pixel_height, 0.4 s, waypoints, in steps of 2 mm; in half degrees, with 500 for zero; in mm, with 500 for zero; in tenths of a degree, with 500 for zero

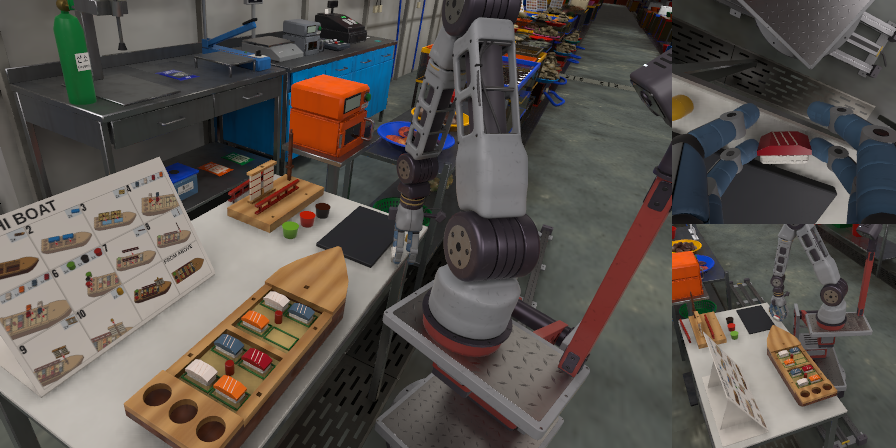R 247 665 972, 4 100 0, -8 0 -100, 40, tips 18 -28 147, 18 28 147, -18 31 147, -18 -31 147. Base. Camera 1507, 5 52 85, 100 -10 0

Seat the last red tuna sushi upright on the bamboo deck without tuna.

R403243435499500496501t500500500i500500500m500494499r500506499 B500500500
